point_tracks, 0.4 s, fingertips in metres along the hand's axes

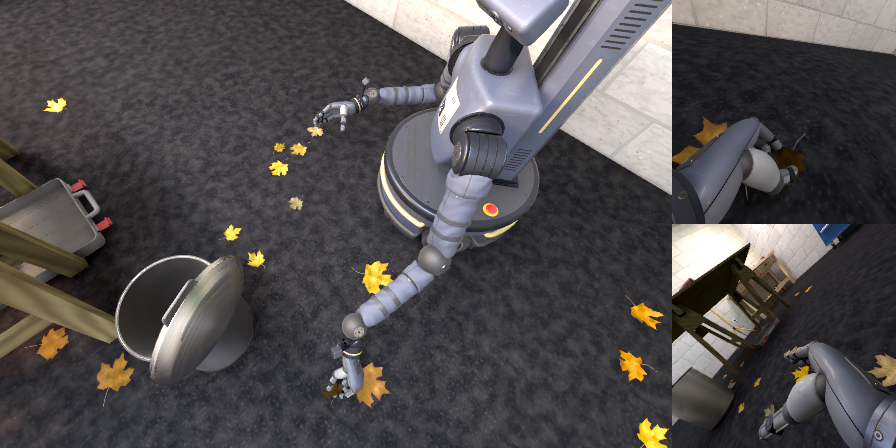R -27 -394 1218, -39 87 -31, -92 -34 20, 96, tips 15 -12 123, 21 106 124, 4 106 125, -13 107 122, -28 104 102. L -5 507 933, -61 68 41, -63 -72 28, 4, tips 18 -31 124, 16 -55 124, 6 -44 68, -9 -40 61, -21 -40 56. Camera 1079, 3 -48 -88
0: (340.0, 100.6, 1.255)
1: (341.7, 127.3, 1.206)
2: (314.9, 119.2, 1.230)
3 thumb: (0.015, -0.012, 0.123)
4 index: (0.021, 0.106, 0.124)
5 middle: (0.004, 0.106, 0.125)
6 ring: (-0.013, 0.107, 0.122)
7 little: (-0.028, 0.104, 0.102)
10: (358.5, 371.4, 0.884)
11: (330.8, 387.4, 0.936)
12: (335.8, 394.3, 0.930)
13 thumb: (0.018, -0.031, 0.124)
14 index: (0.016, -0.055, 0.124)
15 middle: (0.006, -0.044, 0.068)
16 ring: (-0.009, -0.040, 0.061)
17 little: (-0.021, -0.040, 0.056)

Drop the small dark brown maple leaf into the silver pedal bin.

10: (358.8, 371.4, 0.881)
11: (331.4, 388.1, 0.932)
12: (335.6, 393.9, 0.926)
13 thumb: (0.016, -0.034, 0.124)
14 index: (0.016, -0.054, 0.124)
15 middle: (0.006, -0.044, 0.066)
16 ring: (-0.009, -0.040, 0.059)
17 little: (-0.021, -0.040, 0.054)
